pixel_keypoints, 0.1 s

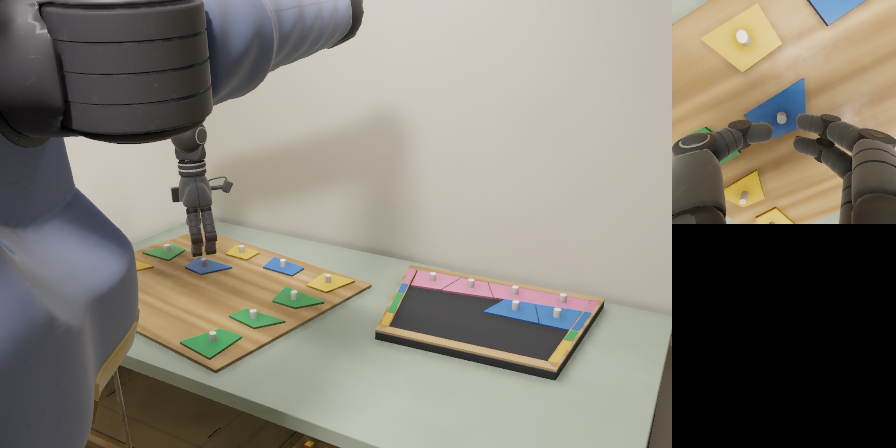R -304 61 1489, 4 96 29, 35 26 -90, 25, tips 0 -24 159, 15 23 160, -15 22 160. Base. Camera 600, 0 -94 -33

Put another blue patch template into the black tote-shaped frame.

R360469502363539504367550500t500500500i500500500m500499500 B500500500
